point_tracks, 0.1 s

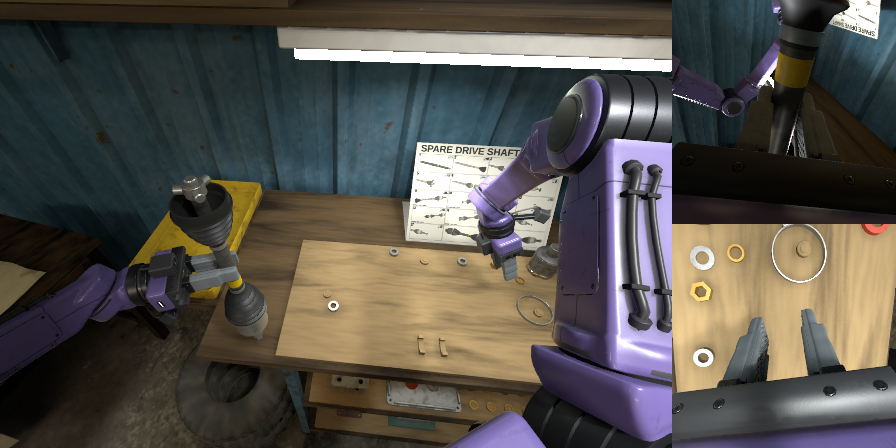R 408 107 723, 41 76 50, 9 51 -86, 34. L -185 74 525, 97 -18 17, -25 -69 68, 25. Base. Head -23 45. Camera 713, 0 -71 -71
0: (497.0, 230.0, 0.663)
1: (497.7, 260.5, 0.746)
2: (510.5, 274.9, 0.700)
10: (156.3, 280.0, 0.504)
11: (229.5, 255.4, 0.540)
12: (229.7, 275.5, 0.510)
base: (0.000, 0.000, 0.000)
head: (-0.409, 0.785)

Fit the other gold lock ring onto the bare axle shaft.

0: (513.7, 220.1, 0.690)
1: (517.0, 247.2, 0.773)
2: (522.4, 263.0, 0.734)
10: (156.2, 280.0, 0.504)
11: (229.4, 257.4, 0.536)
12: (229.6, 273.0, 0.512)
head: (-0.407, 0.785)
